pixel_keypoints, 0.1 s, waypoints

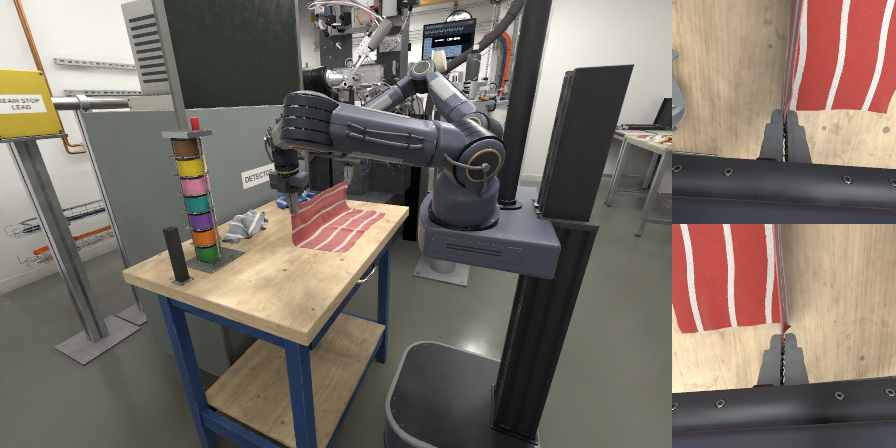R 49 -174 1267, -7 97 24, -89 -17 41, 2. L -129 -44 954, 7 85 52, 90 17 -40, 2. Base. Camera 1247, -3 -93 -37

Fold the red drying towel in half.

R516391497515436497512435494 L455423494462478495460477491
